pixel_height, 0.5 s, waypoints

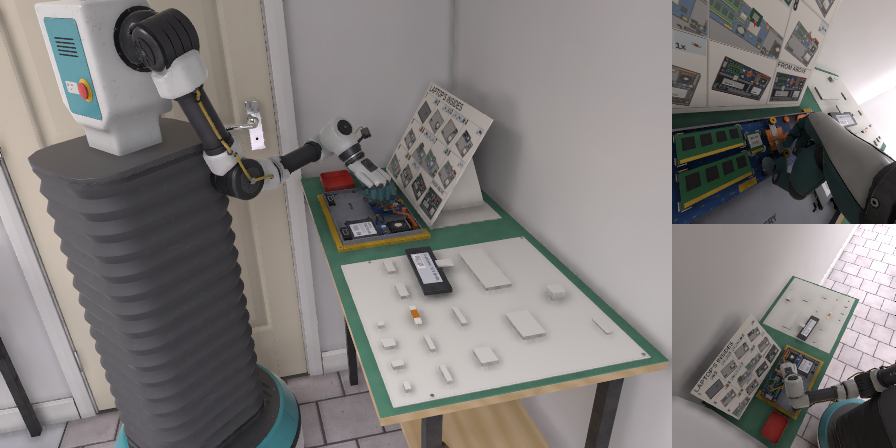R 71 622 1290, 2 100 -2, 80 -3 -60, 7, tips 18 31 107, 18 63 108, 6 44 73, -10 40 64, -21 39 58. Base. Camera 642, -3 46 89, 100 7 0

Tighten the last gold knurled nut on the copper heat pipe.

R379206021500374499501t500500500i500500500m500500500r500500501l500500501 B500500500
